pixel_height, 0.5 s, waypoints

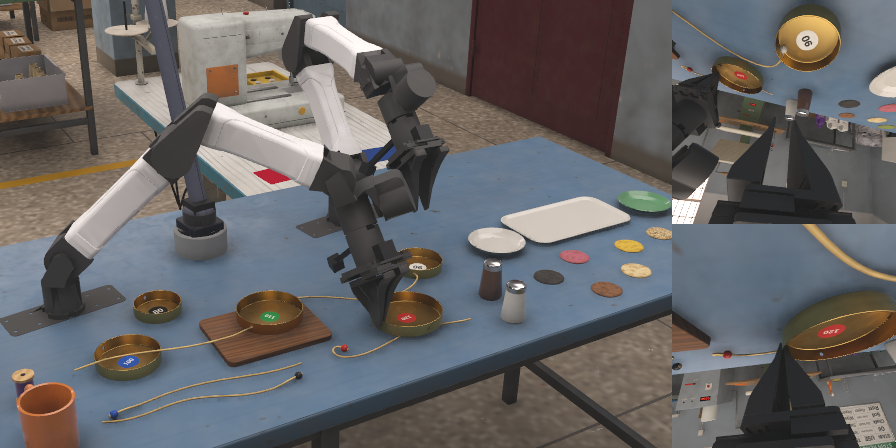R 78 762 1252, 36 81 -47, 79 1 62, 2. L 156 649 1460, 35 72 -61, 85 4 53, 22. Camera 782, 1 43 90, 100 -1 0

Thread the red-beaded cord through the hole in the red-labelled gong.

R372314029500497504498 L418206130503504499500
